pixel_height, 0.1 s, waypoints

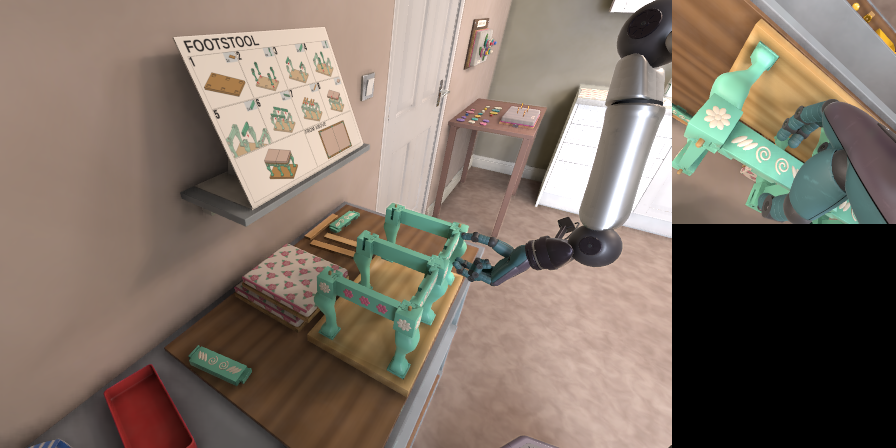R 295 461 596, -84 0 55, 0 100 1, 59, tips 15 10 124, 23 83 125, 6 84 125, -10 40 66, -21 39 60. Base. Camera 659, 1 55 84, 100 -1 0

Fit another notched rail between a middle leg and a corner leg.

R474221279500500500500t500500500i500500500m500501500r500500500l500500500 B500500500
